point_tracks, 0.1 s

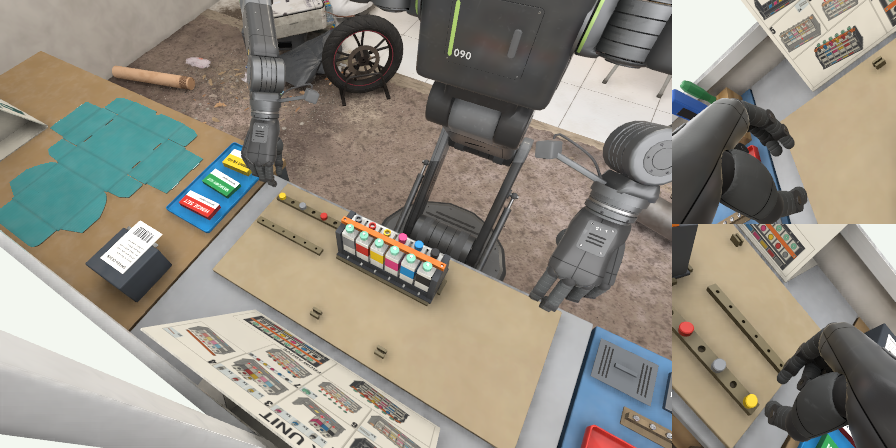R -139 -111 898, 8 56 83, -25 82 -52, 10, tips 15 29 124, 15 65 125, 6 44 74, -10 41 66, -21 39 59. L 325 89 594, 8 55 83, 54 -72 43, 40, tips 15 -19 124, 24 -74 125, 6 -74 125, -10 -41 66, -22 -39 59. Base. Camera 772, -8 -56 -83
0: (262.9, 137.2, 0.799)
1: (277.3, 170.6, 0.906)
2: (273.0, 180.3, 0.890)
3: (0.015, 0.029, 0.124)
4: (0.015, 0.065, 0.125)
5: (0.006, 0.044, 0.074)
6: (-0.010, 0.041, 0.066)
7: (-0.021, 0.039, 0.059)
10: (581.5, 240.9, 0.495)
11: (552.4, 266.1, 0.607)
12: (540.5, 296.9, 0.581)
13: (0.015, -0.019, 0.124)
14: (0.024, -0.074, 0.125)
15: (0.006, -0.074, 0.125)
16: (-0.010, -0.041, 0.066)
17: (-0.022, -0.039, 0.059)
base: (0.000, 0.000, 0.000)

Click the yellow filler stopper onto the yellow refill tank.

0: (268.0, 153.2, 0.836)
1: (281.0, 183.5, 0.943)
2: (277.0, 193.0, 0.928)
5: (0.007, 0.044, 0.074)
7: (-0.022, 0.039, 0.059)
10: (581.4, 241.9, 0.495)
11: (552.2, 266.8, 0.607)
12: (540.3, 297.7, 0.581)
16: (-0.010, -0.041, 0.065)
17: (-0.021, -0.040, 0.060)
